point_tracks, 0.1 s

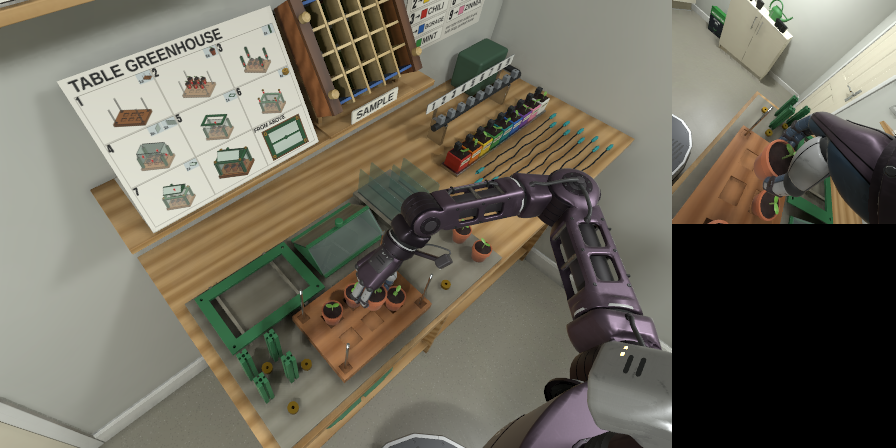R 77 141 809, -1 61 80, -83 44 -34, 43, tips 12 10 104, 20 65 105, 5 66 105, -8 36 47, -18 35 42. Base. Camera 926, 2 -60 -80
0: (379.3, 261.6, 0.713)
1: (385.9, 285.6, 0.819)
2: (360.8, 301.3, 0.798)
3: (0.012, 0.010, 0.104)
4: (0.020, 0.065, 0.105)
5: (0.005, 0.066, 0.105)
6: (-0.008, 0.036, 0.047)
7: (-0.018, 0.035, 0.042)
base: (0.000, 0.000, 0.000)

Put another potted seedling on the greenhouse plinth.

0: (361.5, 283.5, 0.738)
1: (366.4, 305.0, 0.843)
2: (348.4, 318.4, 0.824)
3: (0.014, 0.023, 0.102)
4: (0.019, 0.059, 0.104)
5: (0.005, 0.059, 0.103)
6: (-0.008, 0.035, 0.048)
